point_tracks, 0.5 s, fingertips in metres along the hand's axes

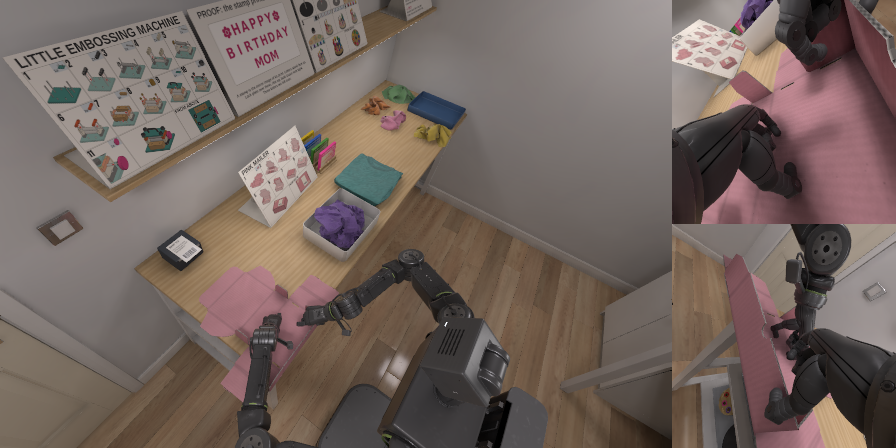R -96 364 1134, -28 51 81, -95 -3 -31, 29, tips 13 11 91, 13 67 92, 6 37 63, -8 34 56, -18 33 50. L -220 394 1164, -12 63 77, -7 77 -64, 26, tips 12 -13 90, 13 -66 90, 6 -37 61, -8 -34 55, -18 -33 49. Base. Camera 1169, 12 -63 -77
0: (316.2, 314.8, 1.037)
1: (315.0, 323.4, 1.142)
2: (301.8, 324.3, 1.127)
3 thumb: (0.013, 0.011, 0.091)
4 index: (0.013, 0.067, 0.092)
5 middle: (0.006, 0.037, 0.063)
6 ring: (-0.008, 0.034, 0.056)
7 little: (-0.018, 0.033, 0.050)
10: (274.7, 316.6, 1.071)
11: (274.4, 335.6, 1.149)
12: (276.7, 323.5, 1.178)
13 thumb: (0.012, -0.013, 0.090)
14 index: (0.013, -0.066, 0.090)
15 middle: (0.006, -0.037, 0.061)
16 ring: (-0.008, -0.034, 0.055)
17 little: (-0.018, -0.033, 0.049)
base: (0.000, 0.000, 0.000)

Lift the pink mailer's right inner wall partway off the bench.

0: (323.7, 297.3, 1.036)
1: (321.9, 310.4, 1.136)
2: (308.9, 311.5, 1.119)
6 ring: (-0.009, 0.034, 0.055)
10: (274.6, 317.6, 1.077)
11: (274.4, 336.7, 1.154)
12: (276.9, 324.1, 1.185)
13 thumb: (0.013, -0.012, 0.091)
14 index: (0.013, -0.067, 0.091)
15 middle: (0.006, -0.037, 0.060)
17 little: (-0.018, -0.033, 0.048)
